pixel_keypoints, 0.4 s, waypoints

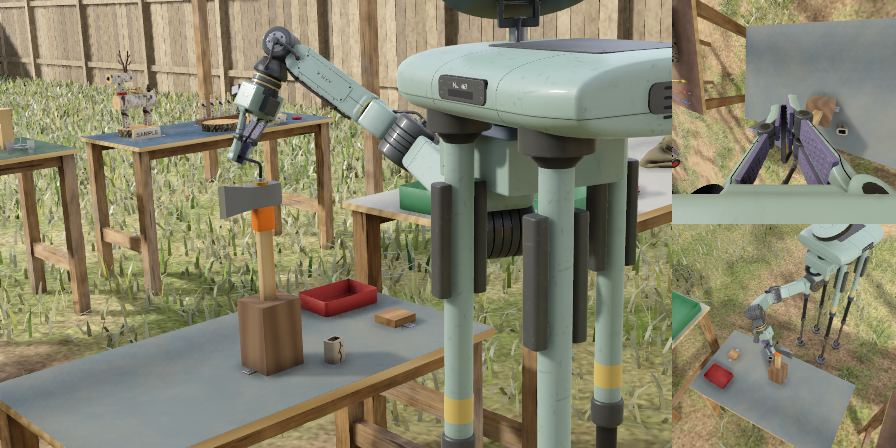R -208 -147 2028, -39 92 3, 61 23 75, 5. Base. Camera 784, -4 -97 -24

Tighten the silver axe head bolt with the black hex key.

R418321506396399504403403502 B500500500
